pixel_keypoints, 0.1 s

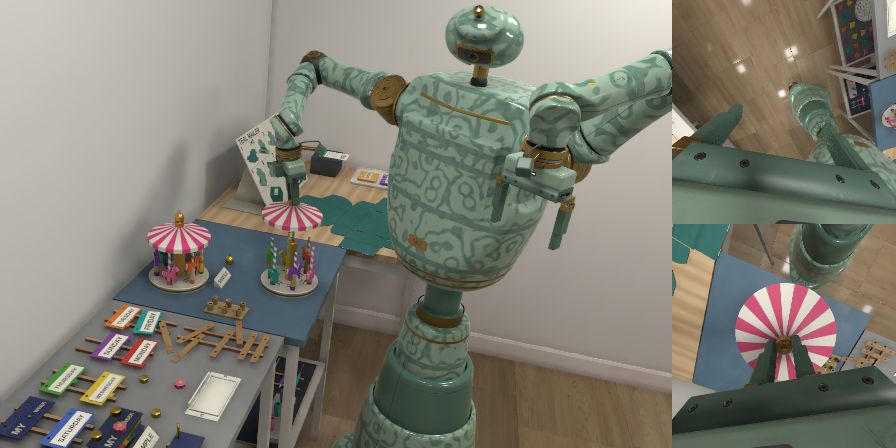R -114 -69 1758, 6 87 48, 37 43 -82, 22. L 328 7 1129, -10 90 42, -65 -38 66, 110. Base. Camera 948, 11 -90 -42

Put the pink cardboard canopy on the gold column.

R455402497458459495461466498 L703408500 B500500500
